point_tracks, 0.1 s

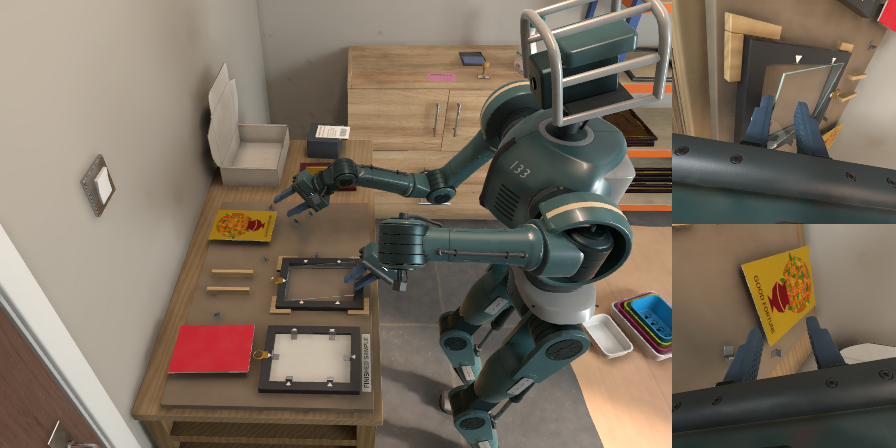R -145 -51 1422, -80 41 44, -59 -62 -51, 48. L 44 145 1270, -69 51 51, -72 -53 -45, 25. Base. Camera 1870, -2 -74 -67
0: (317.0, 186.3, 1.369)
1: (291.3, 212.7, 1.439)
2: (275.6, 197.1, 1.404)
10: (387.9, 257.7, 1.209)
11: (346.1, 276.3, 1.260)
12: (358.6, 284.7, 1.280)
base: (0.000, 0.000, 0.000)

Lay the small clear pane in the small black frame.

0: (317.0, 186.2, 1.369)
1: (291.3, 212.6, 1.439)
2: (275.6, 197.1, 1.404)
10: (394.3, 253.9, 1.199)
11: (351.7, 272.8, 1.250)
12: (364.2, 281.4, 1.270)
